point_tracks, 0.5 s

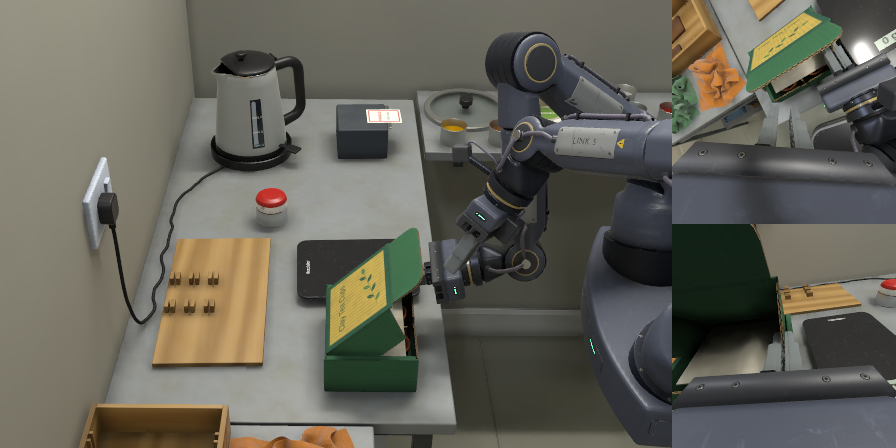R 89 94 1500, -97 18 16, 3 -56 83, 2. L 180 57 1338, -46 75 48, 51 -21 83, 14. Base. Camera 1046, 1 -81 -58
0: (459.7, 266.8, 1.481)
1: (388.4, 283.2, 1.491)
2: (388.2, 275.1, 1.509)
10: (500.0, 200.2, 1.281)
11: (460.1, 258.4, 1.352)
12: (450.9, 264.1, 1.324)
base: (0.000, 0.000, 0.000)

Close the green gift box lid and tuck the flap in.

0: (459.7, 266.9, 1.481)
1: (388.4, 282.8, 1.492)
2: (388.2, 275.4, 1.508)
10: (472.6, 168.9, 1.267)
11: (451.6, 223.1, 1.366)
12: (415.4, 228.9, 1.320)
